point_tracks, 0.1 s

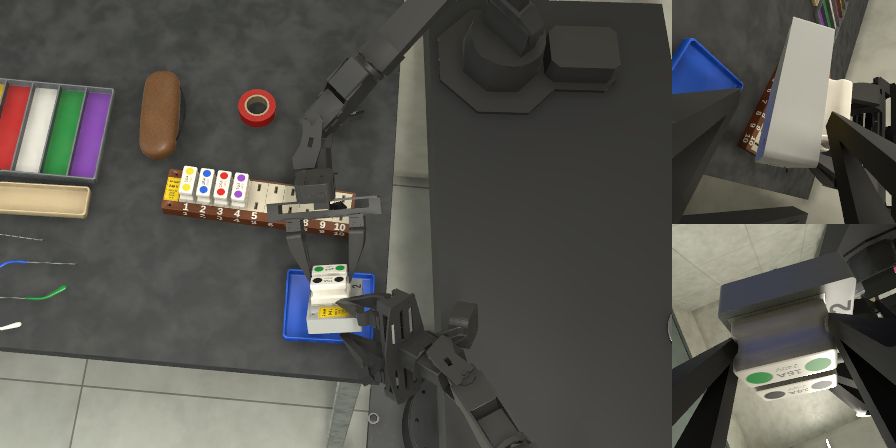R -8 69 1192, 8 100 4, 99 -7 -10, 49. L 16 124 1157, -67 -32 68, -10 -86 -50, 50. Camera 1304, 4 -40 -92
0: (322.1, 184.8, 1.187)
1: (303.7, 276.3, 1.195)
2: (354.9, 272.7, 1.188)
10: (414.5, 357.2, 1.076)
11: (344.7, 296.2, 1.140)
12: (349.7, 340.1, 1.175)

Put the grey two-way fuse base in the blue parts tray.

0: (322.1, 184.9, 1.187)
1: (307.4, 276.1, 1.195)
2: (351.2, 273.1, 1.189)
10: (414.7, 358.0, 1.076)
11: (344.9, 297.0, 1.140)
12: (349.9, 340.9, 1.175)
